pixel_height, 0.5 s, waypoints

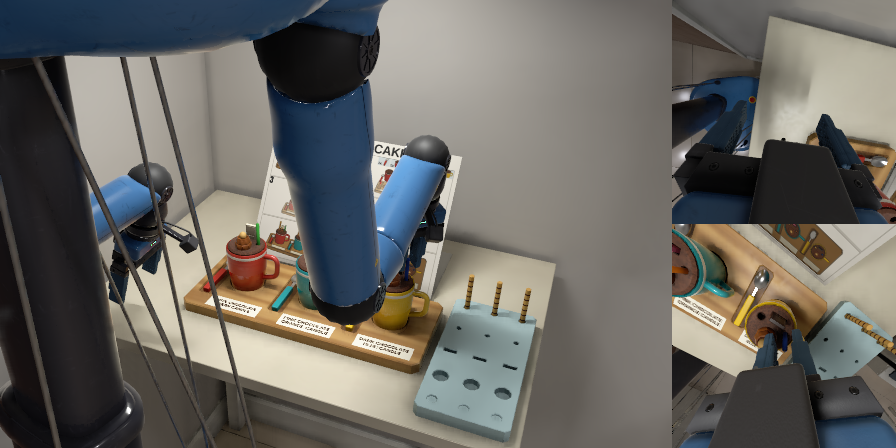R 149 686 1035, -5 99 13, 92 0 40, 22. L -358 741 1029, -26 96 10, 34 0 94, 94. Base. Camera 843, 1 51 86, 100 -3 0

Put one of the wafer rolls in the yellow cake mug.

R407252173500500500501 L133280102 B500500500
